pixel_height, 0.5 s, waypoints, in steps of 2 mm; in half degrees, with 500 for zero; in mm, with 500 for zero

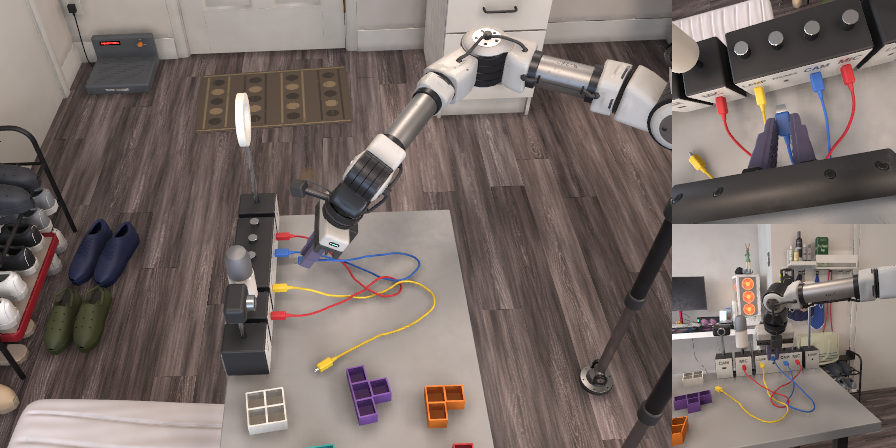R -87 932 824, -50 87 0, 0 0 100, 16. Camera 1823, -3 72 70, 100 4 0

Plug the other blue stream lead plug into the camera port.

R296311444500499500484
